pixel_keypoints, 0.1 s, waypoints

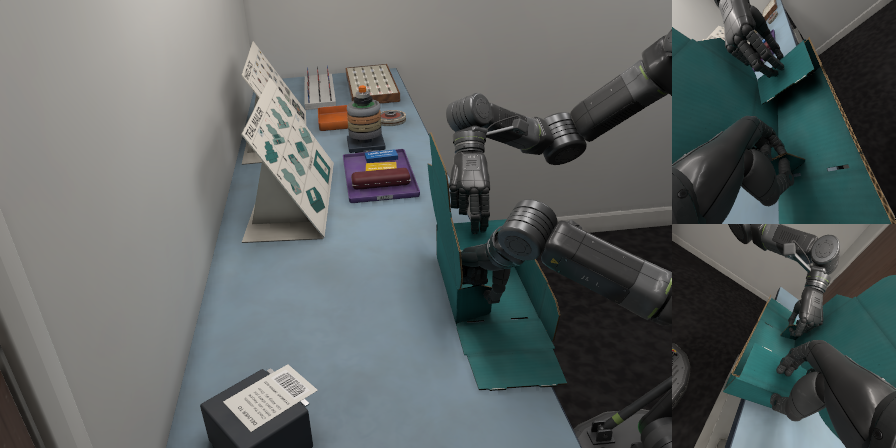R 288 -6 1263, 9 91 41, -15 42 -89, 33, tips 15 24 124, 24 70 126, 6 75 127, -10 40 66, -21 39 59. L 263 132 1117, -3 88 47, 32 45 -83, 0, tips 17 -37 105, 19 -51 108, 6 -46 61, -10 -42 56, -22 -42 51. Base. Camera 1617, -8 -87 -48

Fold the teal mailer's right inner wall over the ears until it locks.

R639414505636491503640505507t500500500i500501500m500498500r500500500l500500499 L652526501646618501641609501t504477486i505521481m500501501r500501501l500500500 B500500500
